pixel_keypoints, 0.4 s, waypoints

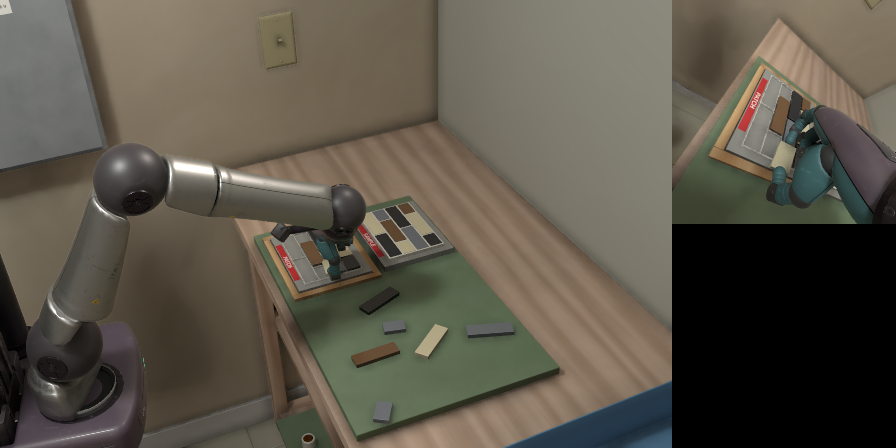R -12 80 1519, 10 79 60, -24 -57 79, 21, tips 17 22 107, 17 70 108, 7 45 63, -10 42 56, -22 42 51. Base. Camera 969, -7 -83 -56

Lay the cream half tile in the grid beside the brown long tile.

R479489513487570518482558509t500505498i501493497m500499501r500500500l500500500 B500500500
